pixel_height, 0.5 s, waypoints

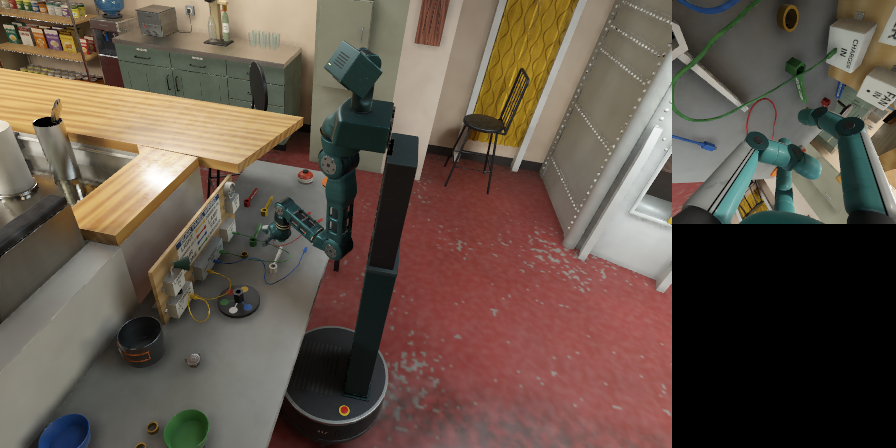R -179 1144 1386, -34 72 61, -27 -69 67, 40, tips 0 30 107, 24 14 152, -24 14 152. Base. Camera 1269, 5 61 79, 100 -8 0

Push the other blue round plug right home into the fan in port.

R303241066495571492501t500500500i500500500m500500500 B500500500
